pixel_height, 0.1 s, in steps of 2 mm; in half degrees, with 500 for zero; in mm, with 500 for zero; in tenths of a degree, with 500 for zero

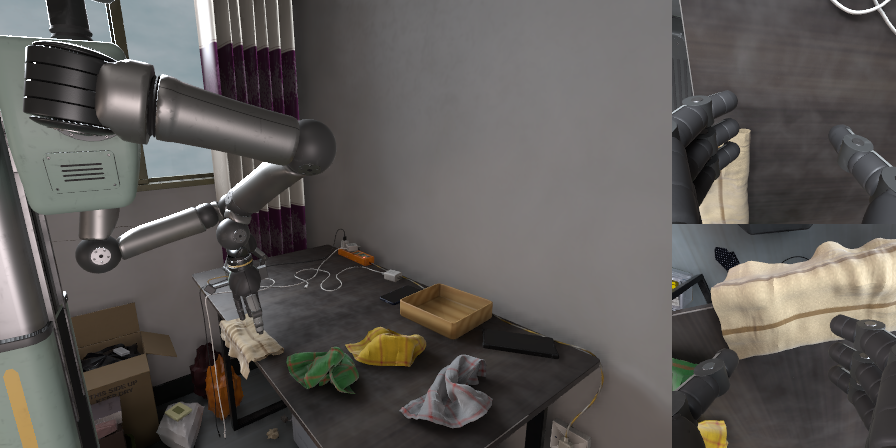R -225 447 856, 11 99 8, -44 -2 90, 72, tips 0 -46 145, 23 44 147, 0 43 147, -23 44 147. L -289 423 1089, 12 99 7, 82 -14 56, 71, tips 0 46 145, 23 -44 147, 0 -43 147, -23 -44 146. Base. Camera 1255, -1 23 97, 100 4 0

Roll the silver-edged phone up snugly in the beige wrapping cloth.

R254319404498483497499t500500500i500500500m500500500r500500500 L247277416501500498501t500500500i500500500m500500500r500500500 B500500500
